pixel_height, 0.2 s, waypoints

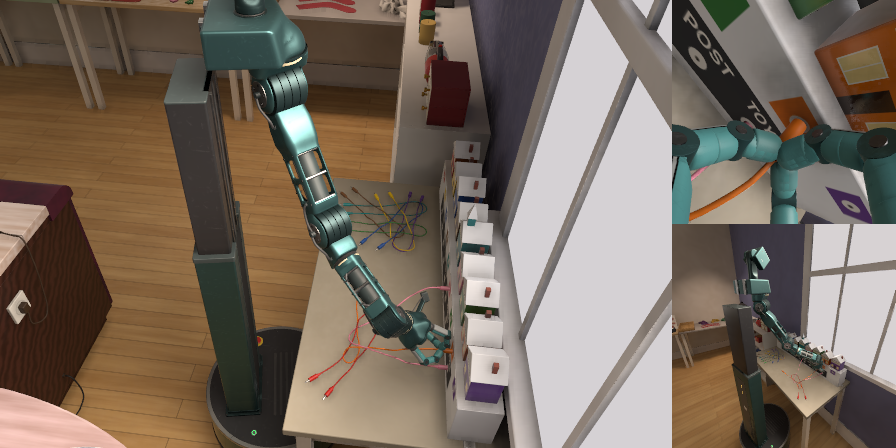R 299 1182 815, 76 65 -9, 22 -38 -90, 1, tips 0 -11 137, 4 2 133, -10 6 137. Base. Camera 1309, 1 67 74, 100 -2 0

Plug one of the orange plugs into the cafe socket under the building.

R442349126499500499499t500515489i487493489m520489482 B501500501
